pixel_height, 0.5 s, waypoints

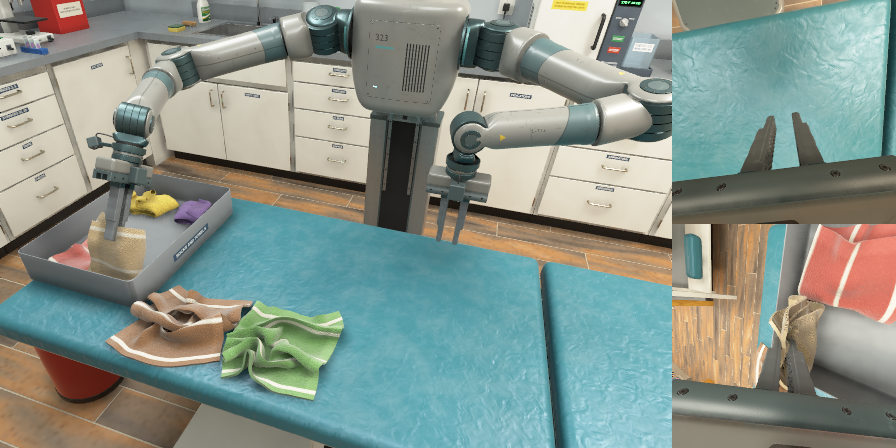R -482 579 795, -17 83 -52, 26 55 79, 9. L 277 591 834, 0 100 0, 95 0 -32, 26. Base. Camera 724, 1 56 83, 100 -3 0

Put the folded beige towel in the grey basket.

R140243073487499504498 L447235133500500500500 B500500500
